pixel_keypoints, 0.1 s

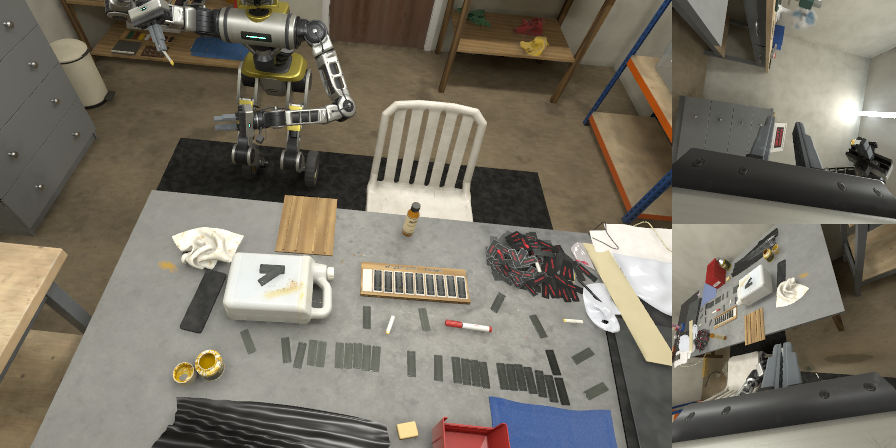R -533 -540 1248, 26 95 19, -94 20 28, 1. L -413 -353 1431, -95 14 -28, 13 -62 -77, 26. Base. Camera 1848, 4 -59 -81

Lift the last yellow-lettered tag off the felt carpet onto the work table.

R312174500328235501324236499 L431368513401373495401389495 B500500500
